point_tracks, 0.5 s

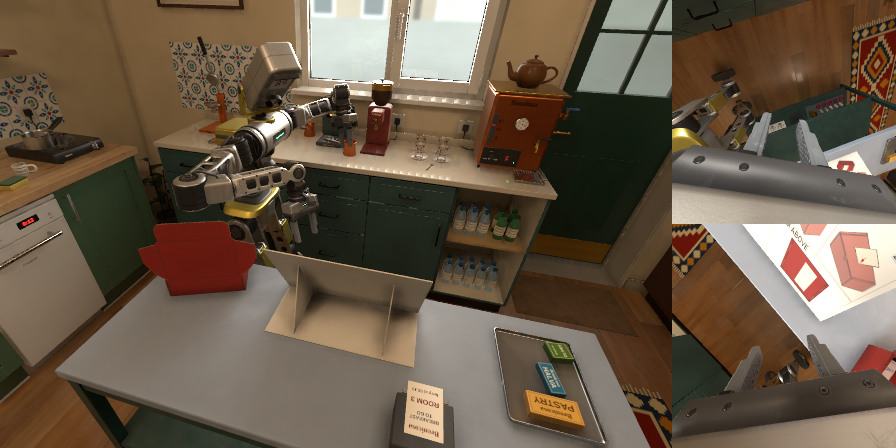R -97 33 1066, 15 91 39, -68 38 -63, 63. L 45 -350 1422, 11 92 38, 70 20 -68, 36. Base. Camera 800, 3 -84 -54
0: (298.0, 198.5, 1.020)
1: (314.3, 228.1, 1.092)
2: (295.6, 238.2, 1.040)
10: (342.6, 113.6, 1.377)
11: (350.0, 142.7, 1.403)
12: (340.6, 142.2, 1.441)
base: (0.000, 0.000, 0.000)

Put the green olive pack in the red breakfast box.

0: (298.2, 198.6, 1.020)
1: (314.4, 228.2, 1.093)
2: (295.8, 238.4, 1.041)
10: (342.8, 113.7, 1.377)
11: (350.1, 142.8, 1.403)
12: (340.8, 142.3, 1.441)
base: (0.151, 0.000, -0.001)
